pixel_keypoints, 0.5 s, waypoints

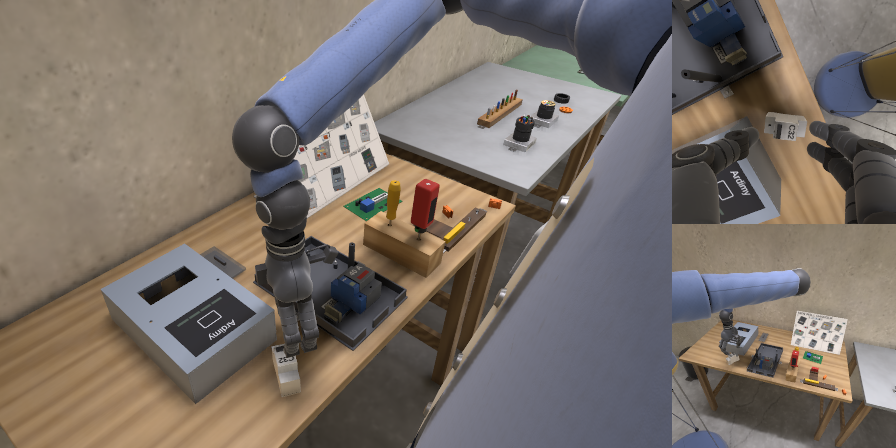R -79 179 847, -1 80 60, 35 57 -74, 64, tips 0 -44 177, 15 42 178, -15 42 178. Base. Camera 790, 2 -80 -60

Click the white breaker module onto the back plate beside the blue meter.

R444603498443649498453703497t500500500i500500500m500500500 B500500500
